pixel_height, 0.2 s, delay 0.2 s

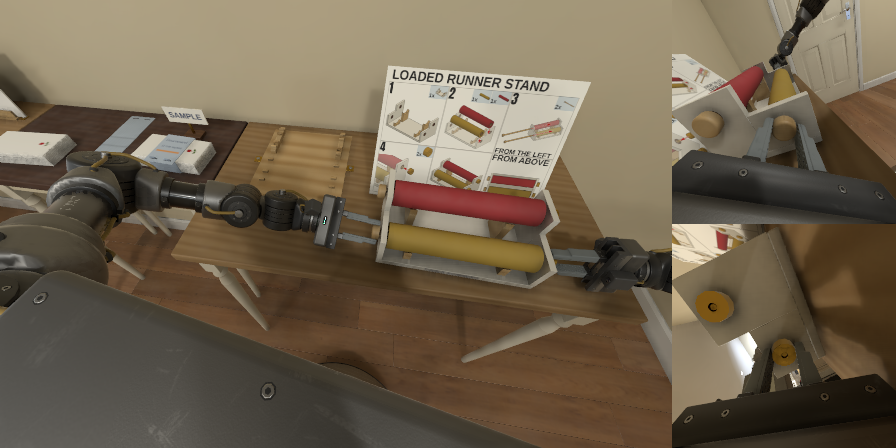R 440 474 250, -97 14 19, 9 97 -22, 30. L 80 475 324, 97 14 -18, -22 57 -79, 31. Base. Camera 526, 0 81 59, 100 0 0

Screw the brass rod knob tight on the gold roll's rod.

R551260051492501501495 L371231051508502499494 B500500500
